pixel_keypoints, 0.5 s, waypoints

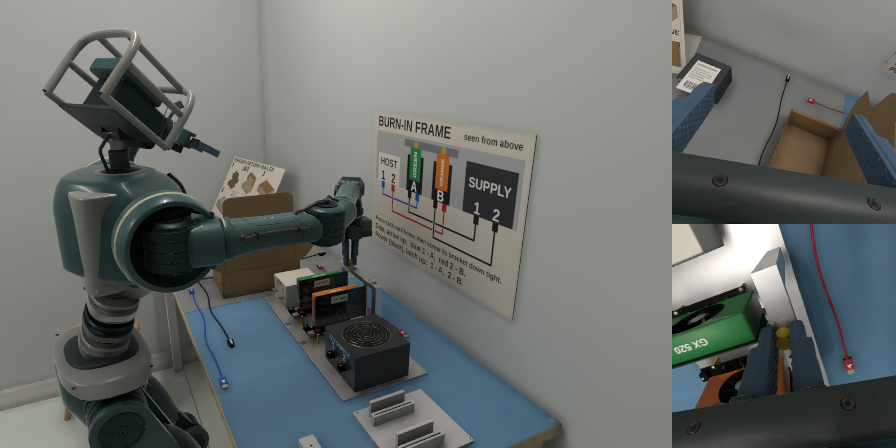R 40 103 1335, 0 95 30, 94 -10 33, 12. L -400 -229 1478, 68 33 66, 61 24 -75, 110. Base. Camera 669, 0 -95 -31

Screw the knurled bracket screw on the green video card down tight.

R514492500511552509515554491 L337363500 B500500500
